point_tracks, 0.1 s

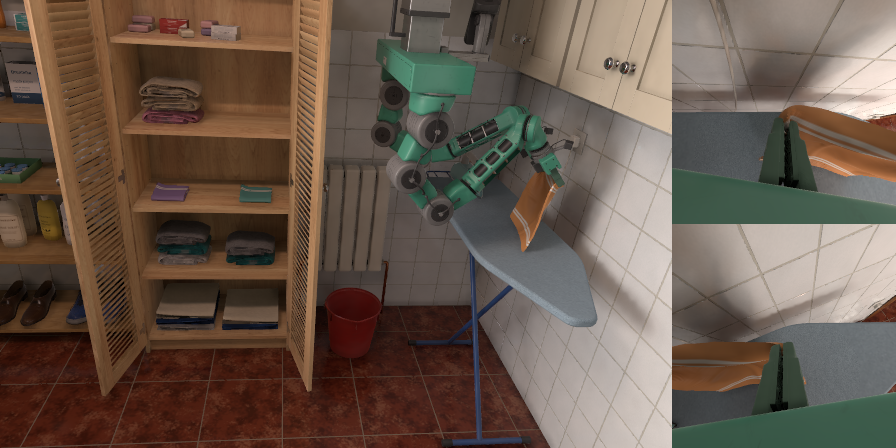R 749 -126 1646, 60 73 33, -6 44 -89, 2. L 786 -199 1864, 57 77 29, -15 44 -88, 4. Base. Camera 1705, 6 -89 -44
0: (544.3, 157.0, 1.607)
1: (559.7, 183.9, 1.656)
2: (562.1, 186.4, 1.636)
10: (529.7, 144.0, 1.829)
11: (544.9, 171.2, 1.854)
12: (543.5, 169.0, 1.875)
base: (0.000, 0.000, 0.000)

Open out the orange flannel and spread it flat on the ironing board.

0: (550.8, 151.2, 1.631)
1: (567.7, 175.9, 1.680)
2: (570.2, 178.1, 1.662)
10: (529.3, 138.6, 1.853)
11: (546.5, 163.2, 1.882)
12: (544.8, 161.3, 1.900)
